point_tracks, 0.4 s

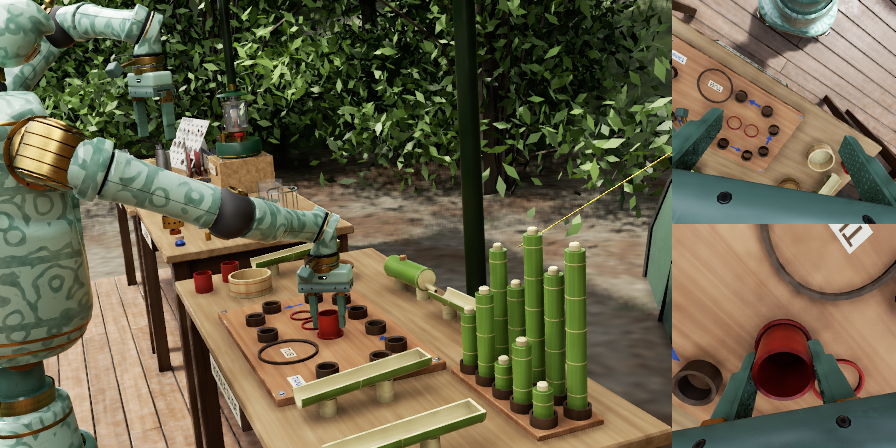R -15 209 1768, 9 97 24, -98 4 21, 46. L -367 -188 1691, 8 97 23, -62 -13 77, 110. Base. Camera 660, -8 -97 -23
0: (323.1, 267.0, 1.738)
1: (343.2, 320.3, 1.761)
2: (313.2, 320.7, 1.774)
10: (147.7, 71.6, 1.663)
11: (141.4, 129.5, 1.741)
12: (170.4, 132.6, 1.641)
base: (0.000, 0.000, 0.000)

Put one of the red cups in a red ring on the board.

0: (323.2, 267.3, 1.739)
1: (347.3, 320.5, 1.759)
2: (309.6, 321.0, 1.776)
10: (147.8, 71.6, 1.663)
11: (141.4, 129.5, 1.741)
12: (170.5, 132.6, 1.641)
